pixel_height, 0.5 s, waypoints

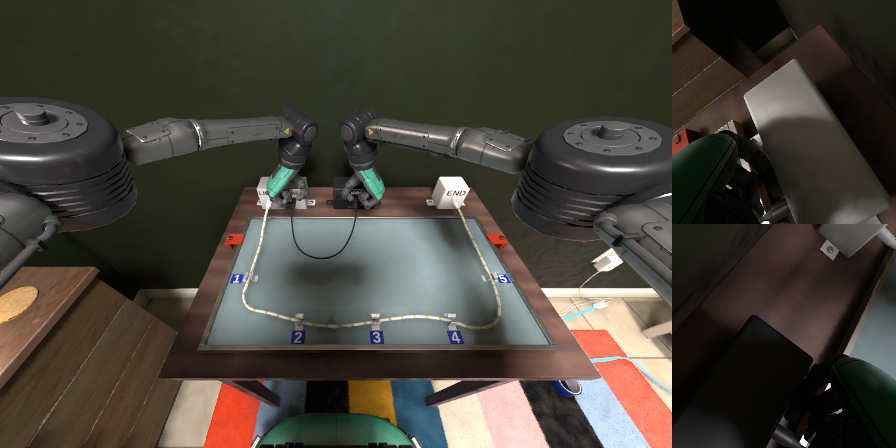R 50 404 462, -45 89 2, 89 45 0, 11, tips 15 29 106, 18 66 107, 7 44 65, -10 43 57, -22 41 52. L -111 404 464, 32 95 4, 94 -32 6, 11, tips 15 -29 105, 18 -66 107, 7 -44 65, -10 -42 58, -22 -42 52. Base. Head 0 35. Camera 428, 0 72 69, 100 0 0

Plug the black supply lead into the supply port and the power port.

R383191104500500500510t502494501i500506500m500500509r500498509l501498507 L279190105499499487509t502506501i499493500m500500508r500501506l501502507 B500501500
